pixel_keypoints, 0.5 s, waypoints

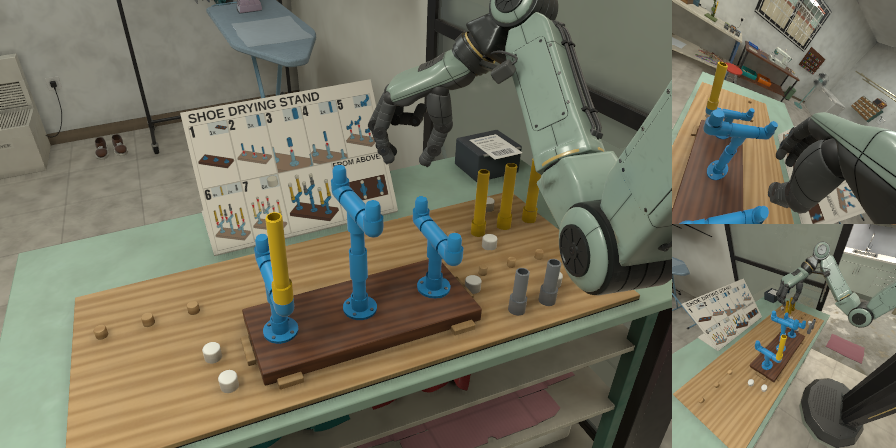R 113 -112 885, -5 82 57, -96 -19 18, 37, tips 20 28 148, 31 84 150, 8 84 150, -13 49 80. Base. Camera 695, -6 -83 -55

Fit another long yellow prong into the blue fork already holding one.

R642307662646403650615394655t500500500m500501500r500500499 B500500500
